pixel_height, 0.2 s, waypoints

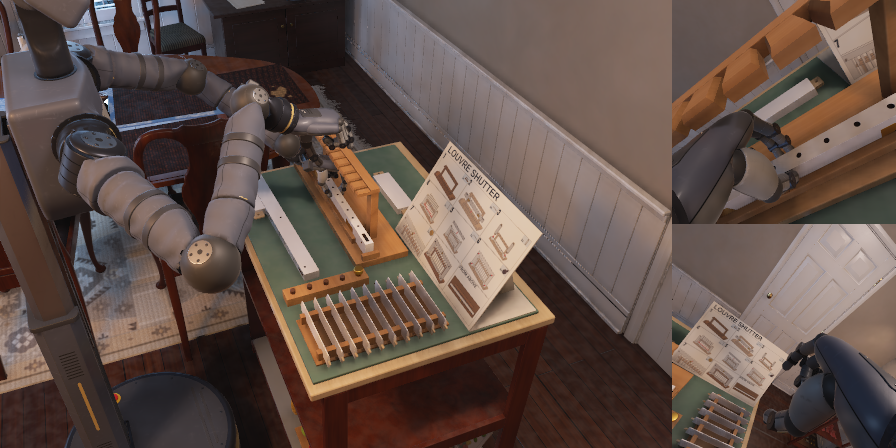R -11 701 1105, 32 94 12, 88 -34 34, 36, tips 15 11 124, 15 82 125, 7 43 75, -10 40 66, -21 40 59. L -13 1112 1538, 15 99 -2, -91 14 -39, 18, tips 15 -29 124, 24 -62 126, 7 -63 125, -10 -43 56, -22 -41 51. Base. Camera 1191, -1 63 78, 100 1 0

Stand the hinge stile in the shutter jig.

R333151491500500500501t500500500i500500500m500500500r500500500l500500500 L335192074500500500485t505469487i497516494m499514494r500500500l501501501
